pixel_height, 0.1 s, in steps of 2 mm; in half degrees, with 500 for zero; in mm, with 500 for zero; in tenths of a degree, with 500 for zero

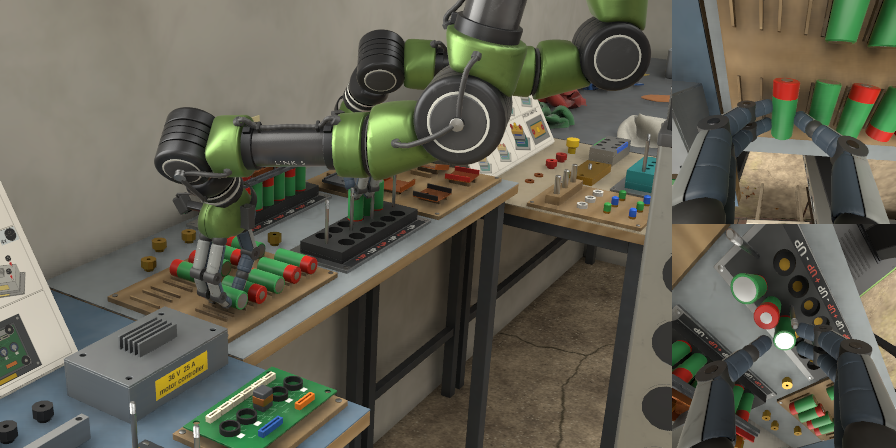R 45 528 1521, 1 100 1, 45 1 -89, 27, tips 0 -22 145, 12 21 147, -12 21 146. L -136 574 1203, 0 100 0, 56 0 83, 21, tips 0 18 145, 12 -19 146, -12 -19 147. Base. Camera 1463, 1 37 93, 100 -2 0

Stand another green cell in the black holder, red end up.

R355164486500501500502t500499500i500501500m500501500 L234267459512503509485t500489496i500509497m500510497 B500500500
